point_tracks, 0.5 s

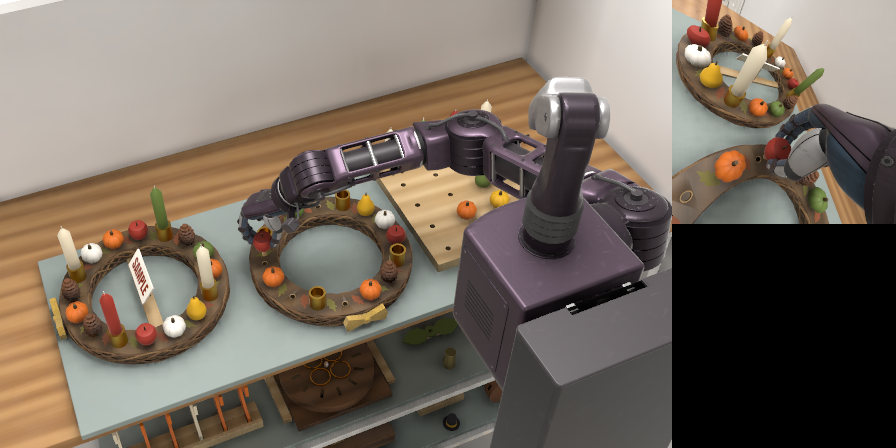R -129 26 1509, 2 69 72, -93 -26 27, 27, tips 13 19 104, 20 58 105, 5 58 105, -8 36 47, -18 35 42. Base. Camera 2074, -1 -69 -72
0: (256.0, 188.6, 1.423)
1: (273.7, 241.4, 1.503)
2: (249.6, 234.4, 1.516)
3: (0.013, 0.019, 0.104)
4: (0.020, 0.058, 0.105)
5: (0.005, 0.058, 0.105)
6: (-0.008, 0.036, 0.047)
7: (-0.018, 0.035, 0.042)
base: (0.000, 0.000, 0.000)

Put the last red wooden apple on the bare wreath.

0: (256.8, 192.9, 1.430)
1: (269.8, 244.3, 1.512)
2: (253.6, 239.5, 1.521)
3: (0.015, 0.037, 0.100)
4: (0.019, 0.049, 0.103)
5: (0.005, 0.051, 0.103)
6: (-0.008, 0.035, 0.048)
7: (-0.018, 0.035, 0.043)
